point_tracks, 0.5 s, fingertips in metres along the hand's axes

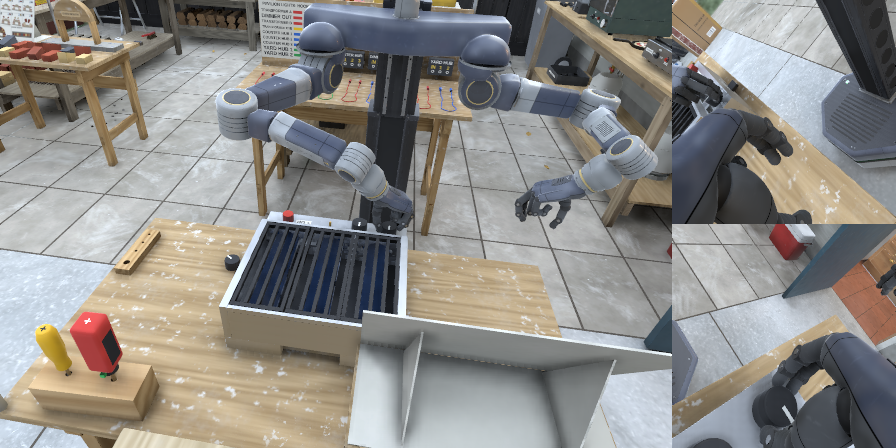R 133 4 1053, -4 78 63, 94 -18 28, 36, tips 15 21 124, 24 72 126, 6 72 125, -10 43 56, -22 41 51. L 489 -12 1014, -4 79 61, 88 32 -36, 52, tips 15 -13 124, 24 -81 125, 6 -80 125, -10 -40 66, -21 -39 60. Base. Camera 761, 4 -79 -61
0: (394.5, 184.8, 0.977)
1: (377.9, 226.7, 1.045)
2: (398.4, 222.7, 1.061)
3 thumb: (0.015, 0.021, 0.124)
4 index: (0.024, 0.072, 0.126)
5 middle: (0.006, 0.072, 0.125)
6 ring: (-0.010, 0.043, 0.056)
7 little: (-0.022, 0.041, 0.051)
10: (555.1, 175.2, 0.942)
11: (553.5, 222.8, 1.001)
12: (522.0, 213.5, 1.027)
13 thumb: (0.015, -0.013, 0.124)
14 index: (0.024, -0.081, 0.125)
15 middle: (0.006, -0.080, 0.125)
16 ring: (-0.010, -0.040, 0.066)
17 little: (-0.021, -0.039, 0.060)
base: (0.000, 0.000, 0.000)

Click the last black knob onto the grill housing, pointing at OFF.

0: (396.0, 174.7, 0.961)
1: (375.9, 218.6, 1.026)
2: (402.7, 213.5, 1.047)
3 thumb: (0.015, 0.012, 0.124)
4 index: (0.024, 0.080, 0.126)
5 middle: (0.006, 0.080, 0.126)
6 ring: (-0.010, 0.041, 0.063)
7 little: (-0.021, 0.039, 0.058)
10: (555.2, 175.4, 0.942)
11: (553.5, 223.0, 1.001)
12: (522.0, 213.7, 1.027)
14 index: (0.023, -0.081, 0.125)
